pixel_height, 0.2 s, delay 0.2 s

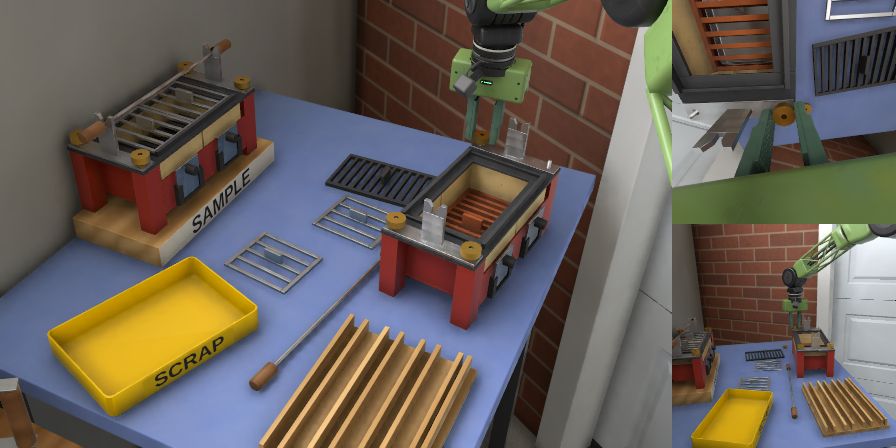R 237 670 1107, 0 100 0, -93 0 38, 26. Base. Camera 797, 1 60 80, 100 -1 0

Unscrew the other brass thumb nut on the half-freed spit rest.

R481139127500425500474 B500500500
